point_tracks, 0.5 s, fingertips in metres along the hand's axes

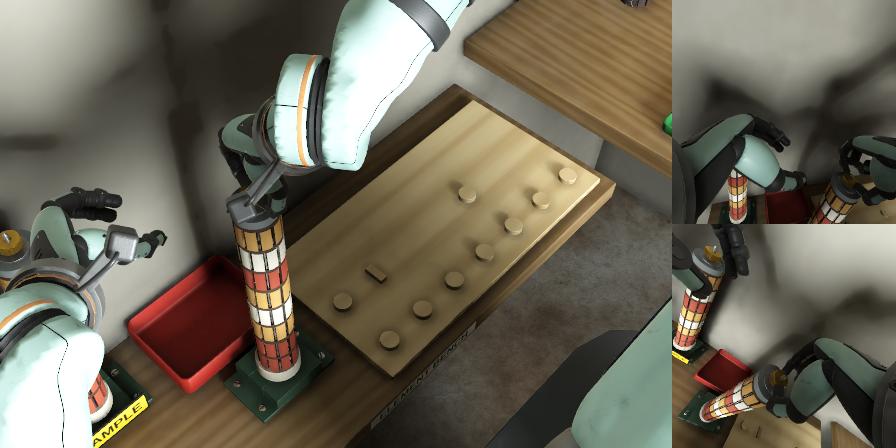R -72 -26 813, 1 62 79, -58 -64 51, 8, tips 14 24 90, 15 52 92, 5 37 53. L -166 -1 725, 52 -15 84, 78 49 -39, 40, tips 13 -13 104, 18 -65 105, 4 -66 105. Base. Camera 949, -2 -62 -79
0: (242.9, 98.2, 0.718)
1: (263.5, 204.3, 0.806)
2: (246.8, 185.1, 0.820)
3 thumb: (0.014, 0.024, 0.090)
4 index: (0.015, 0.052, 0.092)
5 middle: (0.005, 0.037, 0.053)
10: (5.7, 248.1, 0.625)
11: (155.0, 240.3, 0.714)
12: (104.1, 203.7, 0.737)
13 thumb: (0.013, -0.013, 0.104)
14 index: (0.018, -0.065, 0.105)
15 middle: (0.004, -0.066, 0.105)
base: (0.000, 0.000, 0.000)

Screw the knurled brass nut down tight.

0: (240.4, 99.2, 0.718)
1: (267.2, 202.9, 0.807)
2: (239.8, 188.0, 0.818)
3 thumb: (0.014, 0.021, 0.091)
4 index: (0.015, 0.055, 0.092)
5 middle: (0.005, 0.037, 0.054)
10: (4.4, 249.6, 0.624)
11: (154.2, 241.8, 0.713)
12: (102.9, 204.8, 0.736)
13 thumb: (0.012, -0.013, 0.104)
